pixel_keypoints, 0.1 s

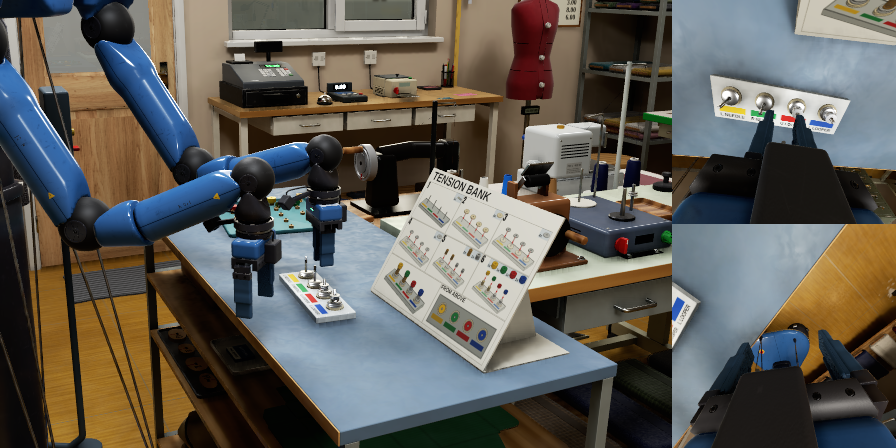R -145 136 1443, -1 96 29, -28 28 -92, 94. L -26 70 1694, -1 96 29, 34 27 -90, 29. Base. Camera 652, 1 -96 -29

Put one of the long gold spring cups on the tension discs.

R418516501430595500407629500 L485450530489535530482526529 B500500500
